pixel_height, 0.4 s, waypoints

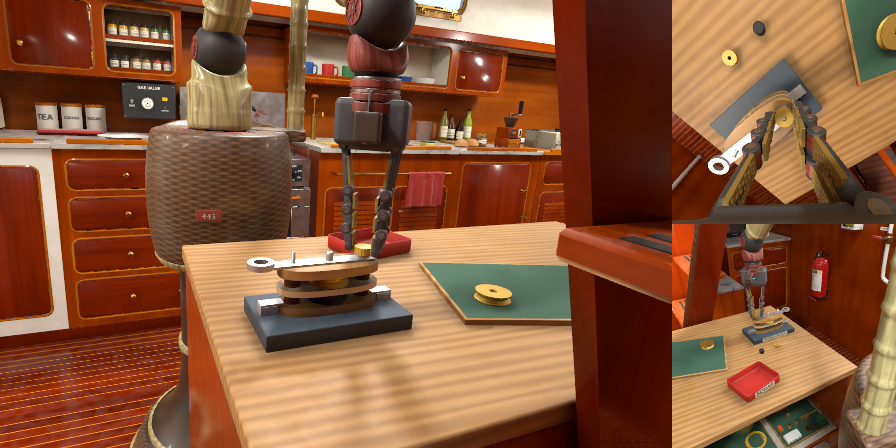R 48 169 595, 0 100 -1, 97 0 -24, 24. Base. Camera 285, 1 25 97, 100 -6 0

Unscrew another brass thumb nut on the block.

R364235116500388501490 B500500500
